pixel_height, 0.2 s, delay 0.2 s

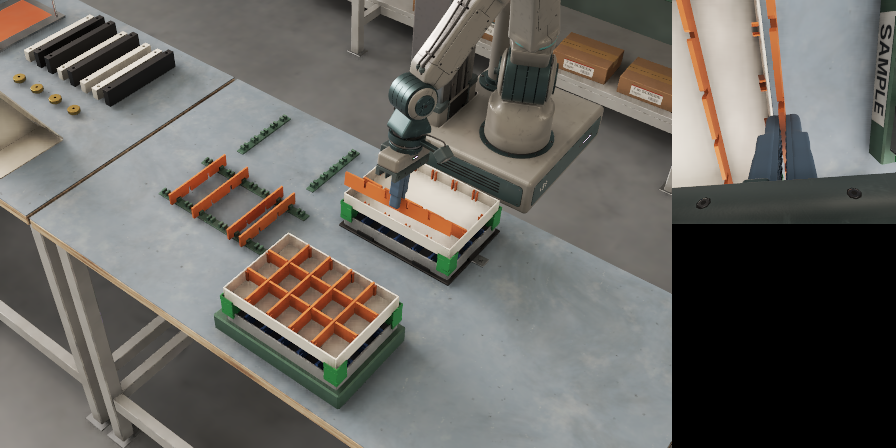R 115 1195 1295, -9 98 -16, -62 -18 -76, 3. Base. Camera 1345, 0 70 72, 100 0 0

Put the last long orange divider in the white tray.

R424172156511500488497 B500500500
